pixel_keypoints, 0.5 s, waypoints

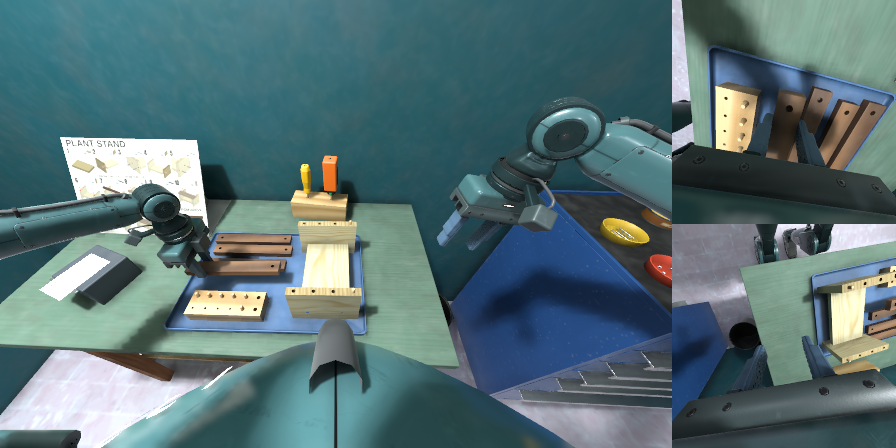R 226 30 412, -20 69 70, -98 -14 -15, 50. L -335 109 570, 2 71 70, 1 -70 71, 31. Base. Head 0 45. Camera 560, 0 -71 -71

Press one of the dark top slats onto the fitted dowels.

R675464558616533533596510484 L356480403395546334392552361 B500500500
